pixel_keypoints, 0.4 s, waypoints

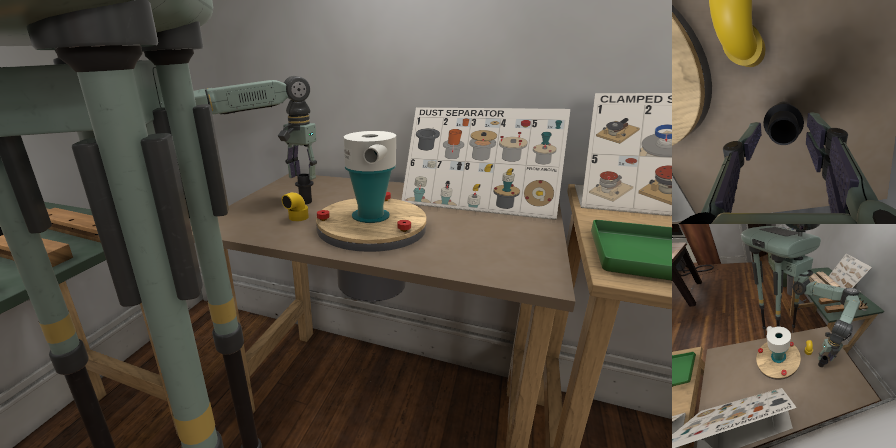R -101 -159 1238, 5 92 40, -82 -19 53, 58. Base. Camera 437, -5 -92 -40

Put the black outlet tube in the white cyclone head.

R464370505476431505458426504 B500500500
